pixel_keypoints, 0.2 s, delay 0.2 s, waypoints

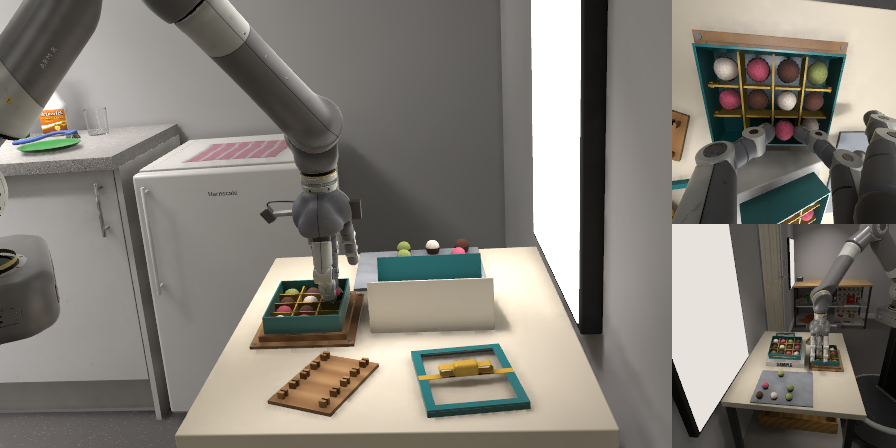R -10 105 1275, 10 93 35, 10 -36 93, 24, tips 0 -24 176, 30 109 169, 0 23 178, -30 109 169. Base. Camera 515, -9 -96 -28

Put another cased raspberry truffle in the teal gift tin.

R486492500492599498495580502t500498500i500511492m500503500r500511492 B500500500
